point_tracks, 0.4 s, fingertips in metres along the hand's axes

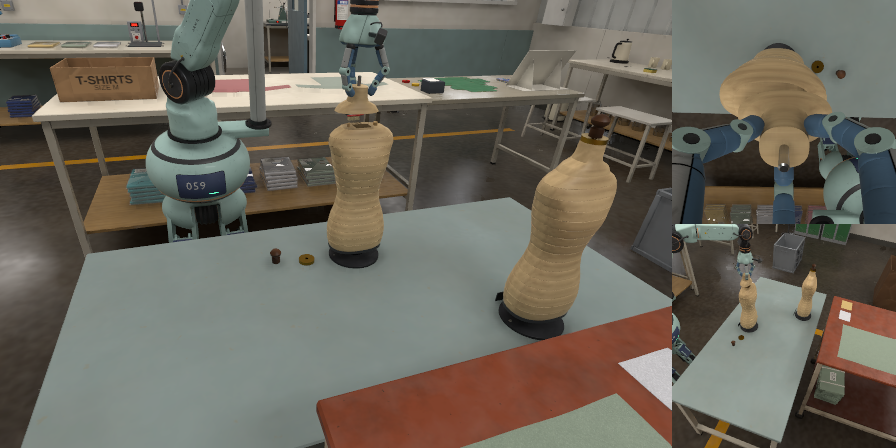R 51 -306 916, -4 87 49, -99 -12 12, 39, tips 0 -27 147, 25 14 147, -23 13 146. Base. Camera 635, 3 -87 -49
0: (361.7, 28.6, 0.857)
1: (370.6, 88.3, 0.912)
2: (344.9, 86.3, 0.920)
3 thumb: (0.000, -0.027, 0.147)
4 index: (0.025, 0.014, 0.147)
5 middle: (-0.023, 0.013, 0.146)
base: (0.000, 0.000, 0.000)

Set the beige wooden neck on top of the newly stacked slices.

0: (367.0, 35.9, 0.868)
1: (372.6, 94.1, 0.925)
2: (353.7, 92.6, 0.932)
3 thumb: (0.000, -0.011, 0.140)
4 index: (0.005, 0.000, 0.138)
5 middle: (-0.005, 0.002, 0.137)
